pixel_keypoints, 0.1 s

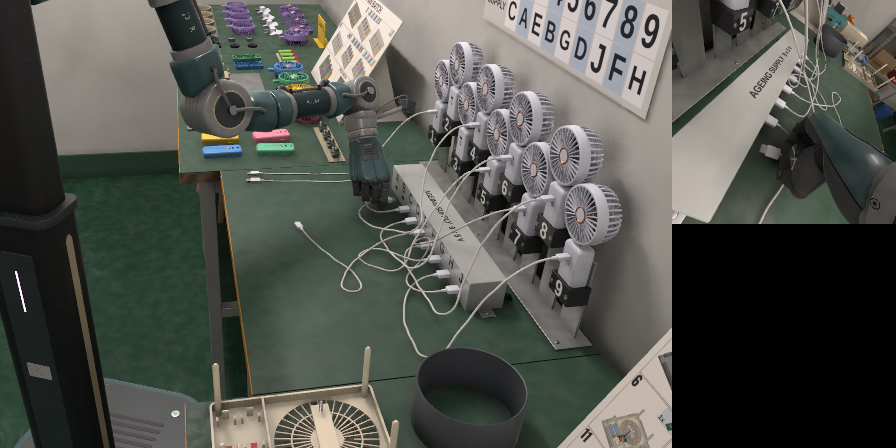R 86 -40 1378, 6 80 59, 18 58 -80, 0, tips 15 38 107, 19 51 109, 7 45 62, -10 43 56, -22 42 51. Base. Camera 1470, 4 -86 -51

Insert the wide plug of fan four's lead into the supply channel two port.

R539394500t505514492i503487490m500500500r500500500l500500500 B500500500
